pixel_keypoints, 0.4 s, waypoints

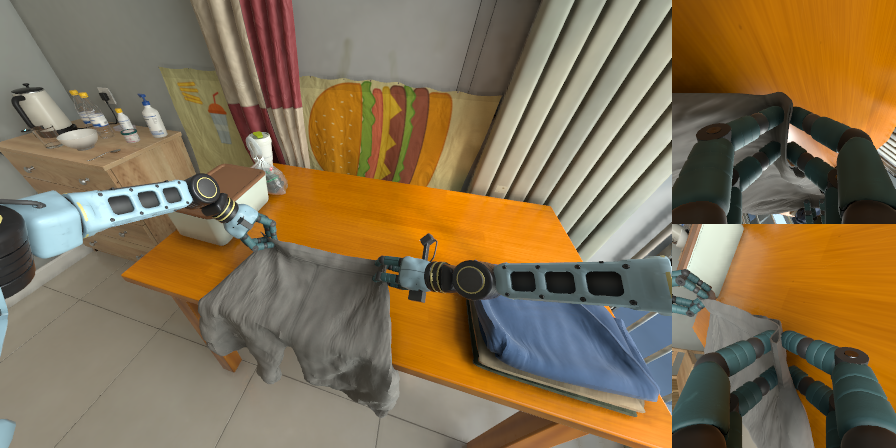R 107 116 603, -64 8 77, 73 39 56, 0, tips 19 -10 129, 19 4 127, -19 8 129, -19 -8 128. L -186 42 692, 50 50 70, 54 -82 19, 0, tips 18 9 129, 19 -7 128, -19 -9 130, -19 7 129. Base. Head 8 40. Camera 559, 0 -77 -64

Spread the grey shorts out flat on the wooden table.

R587574509540567507546571507t500519490i500478486m500474484r500527483 L399486505435515504431524504t500483491i500525484m500527483r500474483 B561490500
